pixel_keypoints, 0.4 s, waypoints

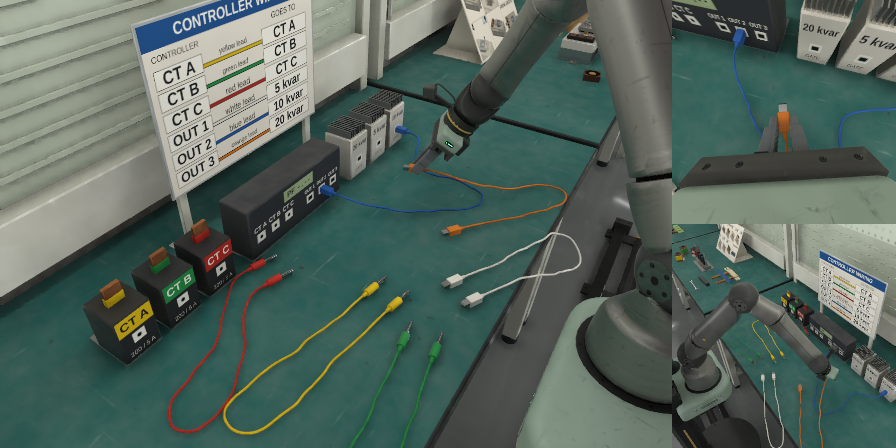R 179 -127 1111, -52 58 62, 23 -60 76, 15. Base. Camera 684, 0 -78 -62

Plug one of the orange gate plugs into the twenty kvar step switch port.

R581357541548409558553403545
